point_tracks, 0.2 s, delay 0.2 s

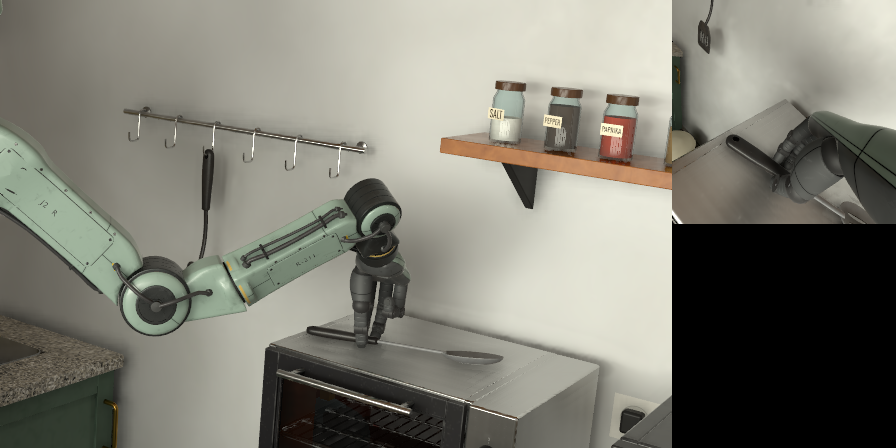R 50 177 1823, -12 97 21, 33 -16 93, 18, tips 20 36 149, 31 72 151, 9 73 150, -14 48 80. Camera 551, 8 -98 -20
0: (374.6, 260.7, 1.799)
1: (361.9, 334.7, 1.806)
2: (369.1, 328.9, 1.841)
3: (0.020, 0.036, 0.149)
4: (0.031, 0.072, 0.151)
5: (0.009, 0.073, 0.150)
6: (-0.014, 0.048, 0.080)

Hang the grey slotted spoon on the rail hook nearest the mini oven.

0: (374.3, 264.1, 1.800)
1: (362.7, 336.9, 1.813)
2: (366.9, 333.6, 1.834)
3: (0.020, 0.043, 0.147)
4: (0.030, 0.067, 0.149)
5: (0.009, 0.069, 0.150)
6: (-0.014, 0.048, 0.079)
